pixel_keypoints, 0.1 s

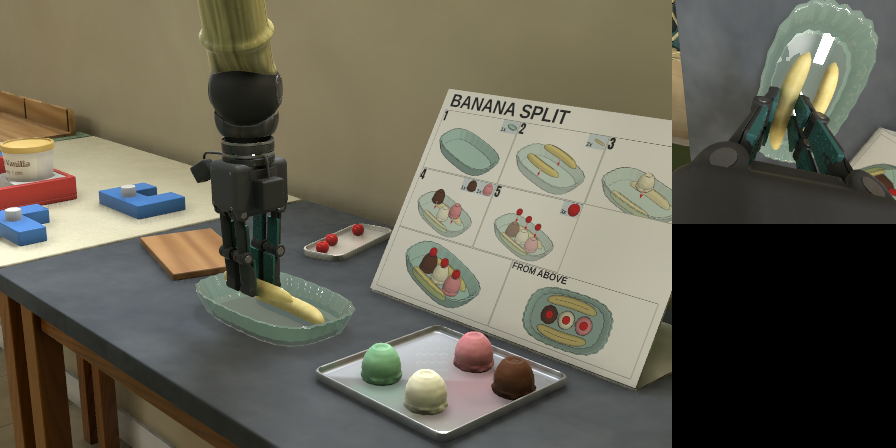R -103 63 1210, 1 96 28, 76 -19 62, 22. Base. Camera 467, -1 -96 -28

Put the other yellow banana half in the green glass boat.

R413438501404584503428573500 B500500500
